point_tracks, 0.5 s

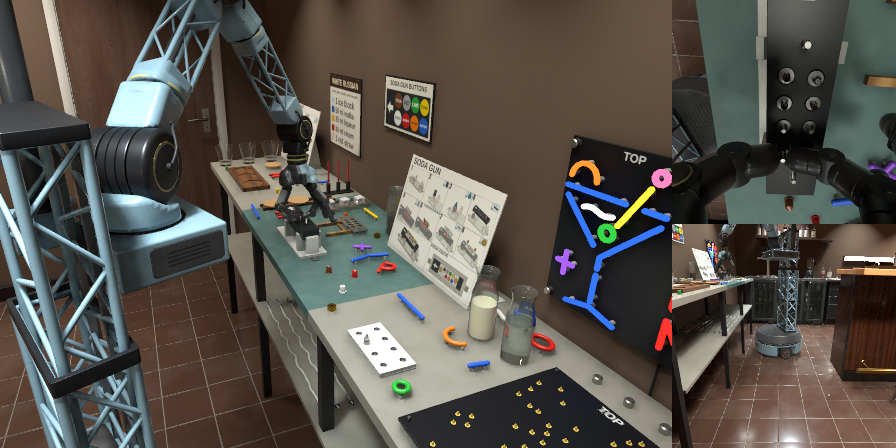R -110 -15 1525, 5 96 28, 93 -15 35, 4, tips 0 -16 158, 30 95 176, 0 12 160, -30 96 176. Base. Camera 1554, 0 -93 -37
0: (297.3, 180.4, 1.492)
1: (296.2, 218.7, 1.521)
2: (303.6, 217.6, 1.529)
3: (0.000, -0.016, 0.158)
4: (0.030, 0.095, 0.176)
5: (0.000, 0.012, 0.160)
6: (-0.030, 0.096, 0.176)
base: (0.000, 0.000, 0.000)

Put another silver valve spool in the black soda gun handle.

0: (297.3, 182.5, 1.494)
1: (296.9, 220.6, 1.523)
2: (302.9, 219.7, 1.530)
3: (0.000, -0.012, 0.156)
5: (0.000, 0.007, 0.157)
6: (-0.030, 0.095, 0.176)
